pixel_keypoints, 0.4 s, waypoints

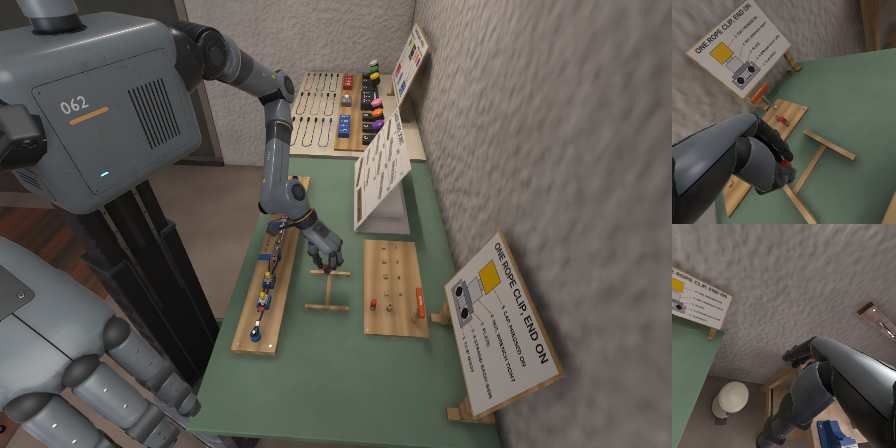R -168 119 254, -2 73 68, 88 33 -33, 96, tips 17 -13 122, 29 106 123, 6 107 125, -18 107 121. L -31 115 904, -1 73 68, -90 -31 31, 7, tips 16 -35 123, 24 -57 124, 6 -58 125, -13 -42 59. Base. Camera 794, 2 -73 -68

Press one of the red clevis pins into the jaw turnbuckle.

R183585499236677499336788499 L448494537449540532455542537t500495499i500502499m500504498r500500500 B500500500
